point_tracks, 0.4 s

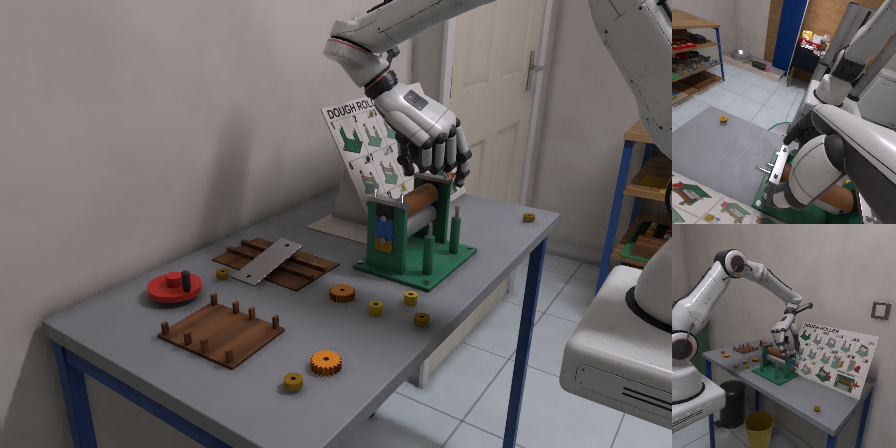R 191 -100 1155, 17 77 61, 82 23 -52, 57, tips 21 12 177, 21 120 178, 9 62 101, -14 58 87, -31 57 79. Base. Camera 496, 1 -93 -38
0: (428.4, 117.6, 1.081)
1: (414.9, 168.2, 1.175)
2: (450.8, 175.7, 1.134)
3: (0.021, 0.012, 0.177)
4: (0.021, 0.120, 0.178)
5: (0.009, 0.062, 0.101)
6: (-0.014, 0.058, 0.087)
7: (-0.031, 0.057, 0.079)
base: (0.000, 0.000, 0.000)

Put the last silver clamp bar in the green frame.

0: (429.5, 98.2, 1.068)
1: (415.9, 150.9, 1.162)
2: (452.1, 157.9, 1.122)
3: (0.021, 0.013, 0.177)
5: (0.009, 0.062, 0.105)
6: (-0.014, 0.058, 0.092)
7: (-0.030, 0.056, 0.084)
